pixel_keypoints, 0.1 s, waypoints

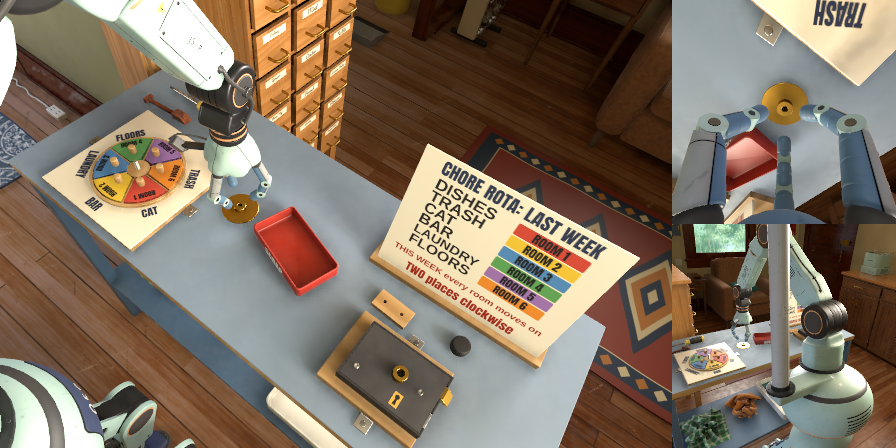R -185 -59 834, -9 57 82, 55 -66 52, 42, tips 0 -29 146, 25 15 146, -25 15 147. Base. Camera 724, 8 -56 -83

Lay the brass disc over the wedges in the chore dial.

R396391514394470515411445510t500504500i496498500m504497500
